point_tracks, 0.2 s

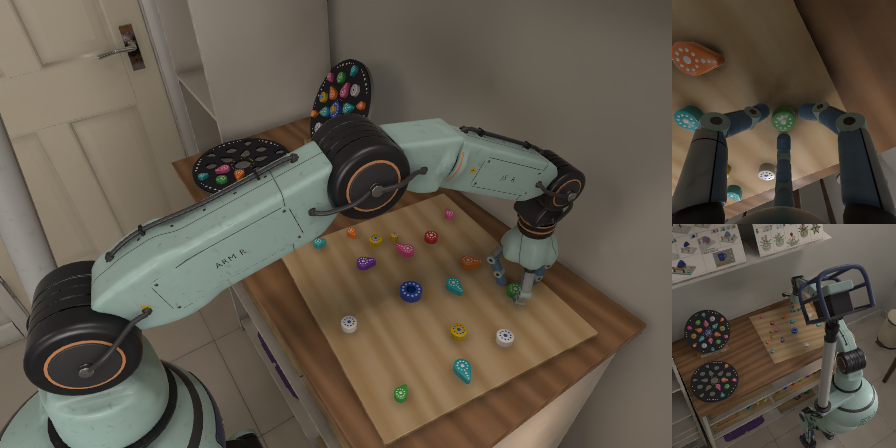R 347 119 886, 5 75 66, 77 40 -50, 39, tips 0 -28 147, 24 14 146, -24 14 147. Base. Camera 721, -5 -75 -66
0: (529.8, 239.7, 0.807)
1: (500.7, 277.8, 0.901)
2: (530.6, 292.1, 0.871)
3: (0.000, -0.028, 0.147)
4: (0.024, 0.014, 0.146)
5: (-0.024, 0.014, 0.147)
base: (0.000, 0.000, 0.000)

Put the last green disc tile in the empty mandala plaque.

0: (529.6, 240.9, 0.808)
1: (500.6, 278.8, 0.903)
2: (530.5, 293.1, 0.873)
4: (0.025, 0.014, 0.146)
